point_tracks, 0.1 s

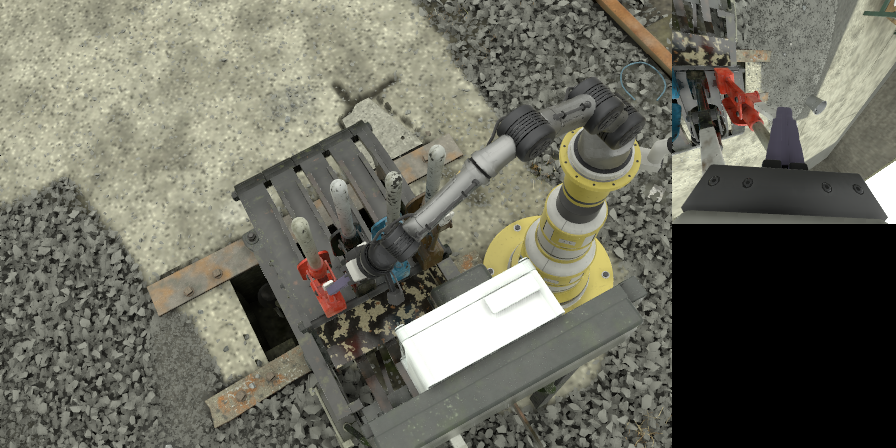R -4 134 1487, -51 42 75, -74 24 -63, 0. Camera 2374, -12 -39 -91
0: (364.1, 266.1, 1.396)
1: (336.5, 286.6, 1.493)
2: (329.3, 289.4, 1.480)

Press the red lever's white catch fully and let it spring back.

0: (372.7, 272.7, 1.387)
1: (344.5, 293.9, 1.483)
2: (337.2, 296.8, 1.470)
